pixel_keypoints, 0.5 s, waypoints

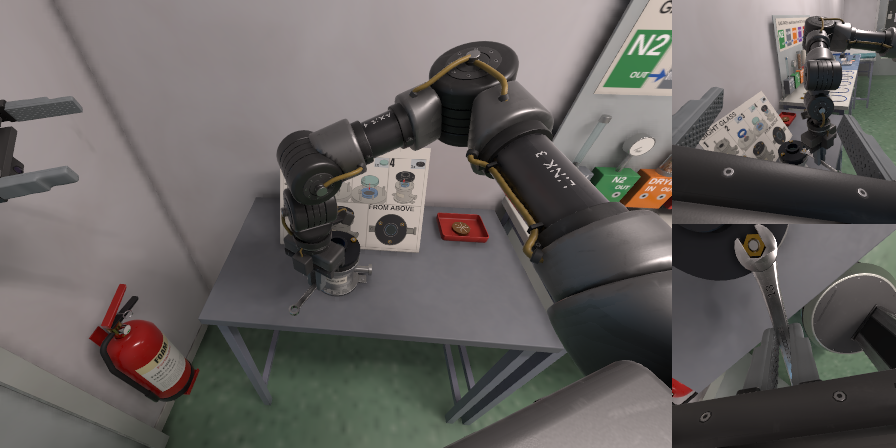R -41 122 599, 1 73 68, 83 38 -41, 12. L -340 -107 352, 94 -26 22, 33 85 -41, 110. Base. Camera 637, 0 -73 -68

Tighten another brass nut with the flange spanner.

R471520514472574511478582516 L126400503 B500500500
